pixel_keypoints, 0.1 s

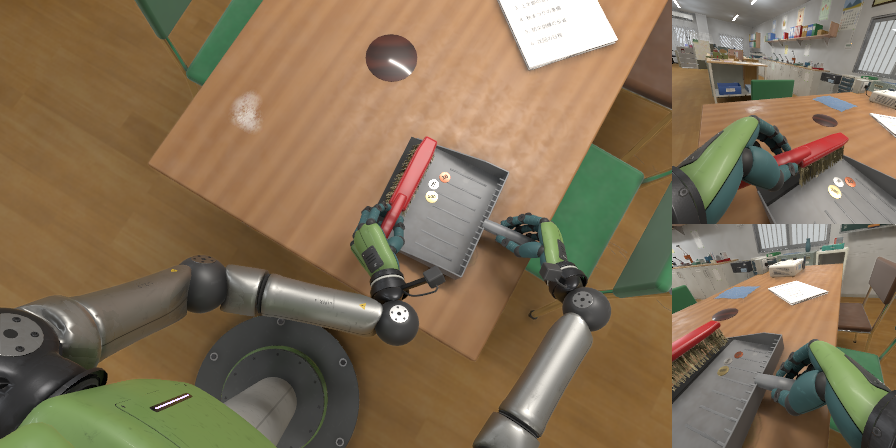R 337 15 1025, -60 -15 79, 44 -88 17, 15, tips 16 30 125, 20 60 126, 4 60 125, -12 53 122, -28 54 109. L 105 -14 981, 37 -50 78, 73 68 9, 15, tips 19 -31 124, 21 -63 125, 5 -59 124, -12 -47 116, -21 -34 95. Camera 1798, -1 -20 -98

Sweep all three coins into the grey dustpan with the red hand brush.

R724526500666517501670503499t497537483i500476489m501486493r501495497l500500500 L519527497541481497534470497t498464483i499519493m500511496r500501499l505502496
